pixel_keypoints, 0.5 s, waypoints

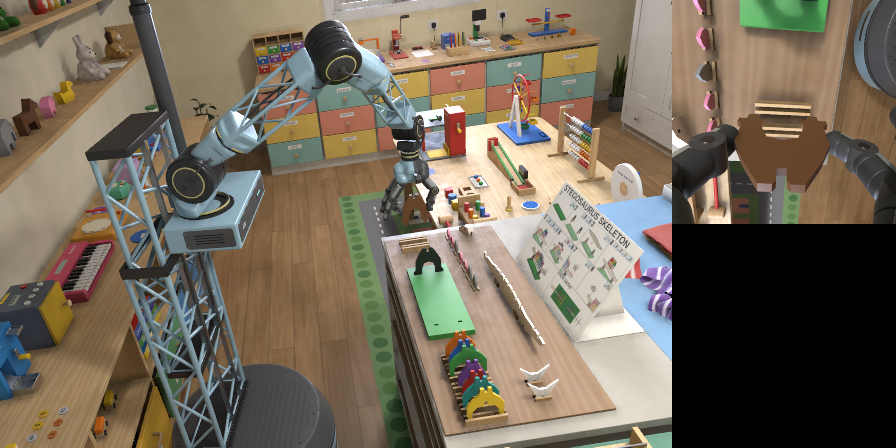R 259 -56 1850, 13 88 45, -99 15 -1, 75, tips 0 -52 176, 30 99 174, 0 46 178, -30 99 174. Camera 1071, -12 -87 -48

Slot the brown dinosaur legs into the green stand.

R582447441597497438572503438t500521497i500495501m500468493r500495502
